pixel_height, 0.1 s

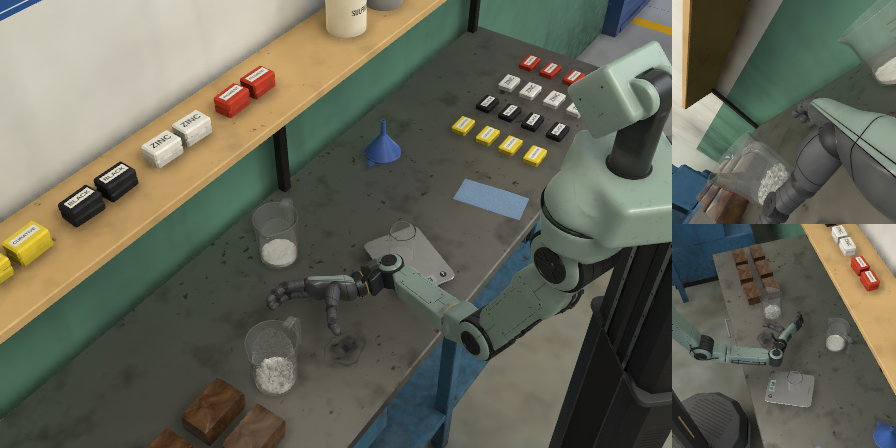R -123 1448 1149, -51 16 -85, -86 0 52, 115, tips 20 -39 130, 27 150 131, 5 151 132, -16 151 128. Camera 1539, -2 70 71, 100 3 0

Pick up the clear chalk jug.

R291331085500500500500t500511509i500489509m500489509r500489509
